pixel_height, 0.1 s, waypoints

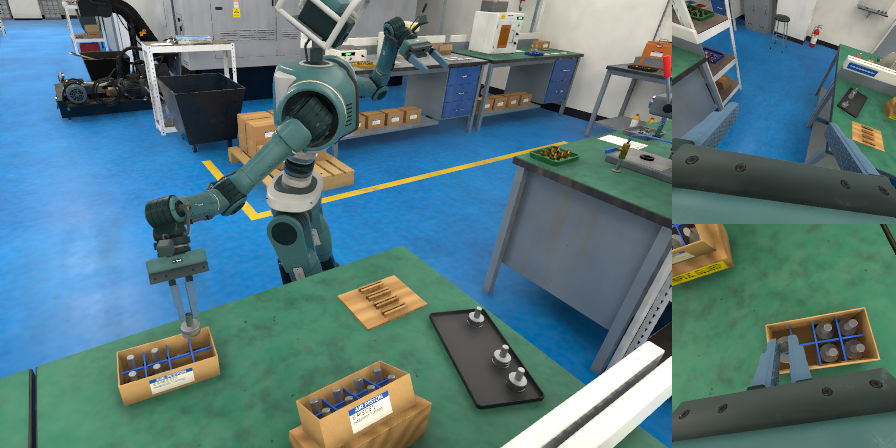R -271 590 631, 27 81 -53, -88 -1 -47, 13. L 339 238 1465, 62 48 -62, -72 4 -69, 110. Base. Camera 726, 2 51 86, 100 -4 0

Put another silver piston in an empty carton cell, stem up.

R174316128500504500487 L434066487 B500500501
